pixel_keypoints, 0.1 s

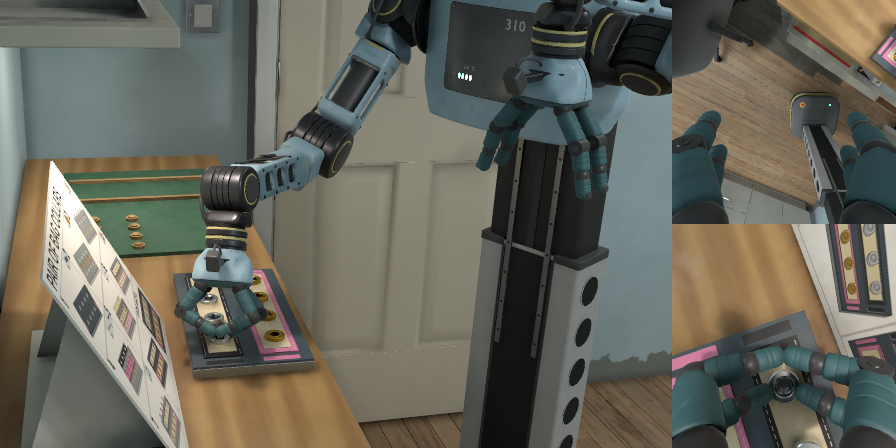R -168 168 1284, -8 99 -9, -100 -7 6, 0, tips 19 -7 109, 19 7 109, -19 17 109, -19 -17 109. L 236 -62 1047, -5 94 34, -71 -27 64, 112, tips 19 66 131, 19 -66 131, -19 -66 131, -19 66 131. Base. Camera 1494, 5 -94 -34

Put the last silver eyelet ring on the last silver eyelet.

R388549499390676499372673499t500492501i500507500m500502500r500498500 L716264500656399500753439500 B500500500
